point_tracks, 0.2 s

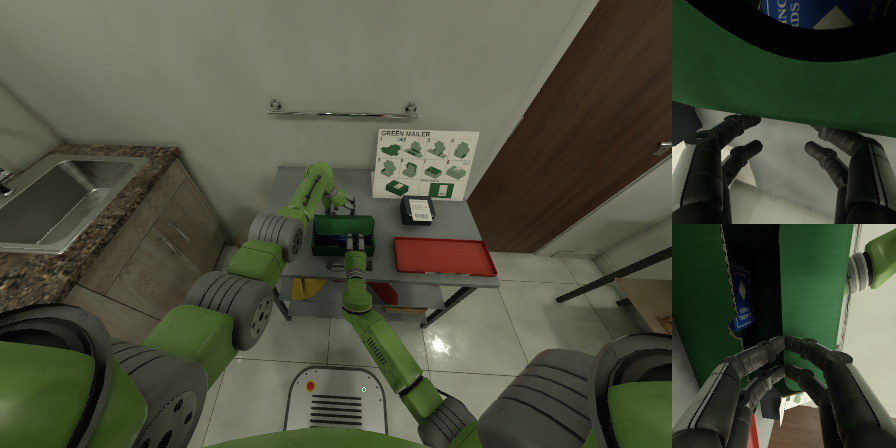R 65 50 790, 4 -67 74, 1 -74 -67, 0, tips 18 -4 147, 18 7 146, -18 7 147, -18 -5 147. L 31 -54 932, 35 41 85, -94 11 33, 50, tips 18 33 147, 18 -33 146, -18 -33 147, -18 33 146. Base. Camera 1571, 0 -61 -79
0: (354.2, 264.8, 0.701)
1: (353.2, 239.2, 0.796)
2: (353.5, 235.2, 0.783)
3: (0.018, -0.004, 0.147)
4: (0.018, 0.007, 0.146)
5: (-0.018, 0.007, 0.147)
6: (-0.018, -0.005, 0.147)
10: (332.0, 195.4, 0.830)
11: (334.5, 211.2, 0.943)
12: (350.5, 209.0, 0.920)
13: (0.018, 0.033, 0.147)
14: (0.018, -0.033, 0.146)
15: (-0.018, -0.033, 0.147)
16: (-0.018, 0.033, 0.146)
base: (0.000, 0.000, 0.000)

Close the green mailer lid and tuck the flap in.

0: (354.2, 264.4, 0.701)
1: (353.1, 238.9, 0.796)
2: (353.5, 234.9, 0.783)
3: (0.018, 0.005, 0.142)
4: (0.018, -0.005, 0.141)
5: (-0.018, -0.007, 0.140)
6: (-0.018, 0.008, 0.140)
10: (332.2, 196.0, 0.831)
11: (334.4, 211.7, 0.944)
12: (350.9, 209.5, 0.920)
13: (0.019, 0.033, 0.147)
14: (0.018, -0.035, 0.146)
15: (-0.018, -0.033, 0.146)
